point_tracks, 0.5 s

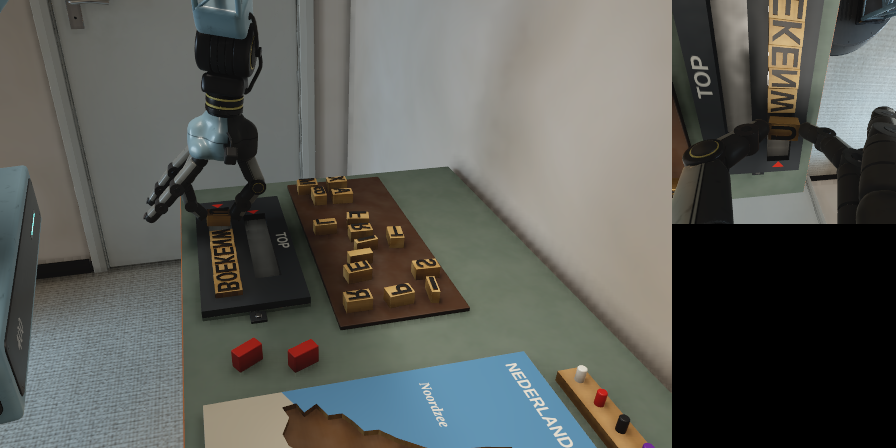R -204 -27 1011, -14 87 47, -96 0 -28, 36, tips 0 -31 176, 30 111 168, 0 29 177, -30 109 169. Camera 536, 1 -87 -50
0: (221.4, 142.9, 0.954)
1: (234.3, 207.6, 1.019)
2: (201.4, 207.2, 1.003)
3: (0.000, -0.031, 0.176)
4: (0.030, 0.111, 0.168)
5: (0.000, 0.029, 0.177)
6: (-0.030, 0.109, 0.169)

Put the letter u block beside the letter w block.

0: (223.3, 151.8, 0.963)
1: (232.4, 215.1, 1.026)
2: (208.4, 215.2, 1.014)
3: (0.000, -0.028, 0.175)
4: (0.030, 0.114, 0.167)
5: (0.000, 0.024, 0.176)
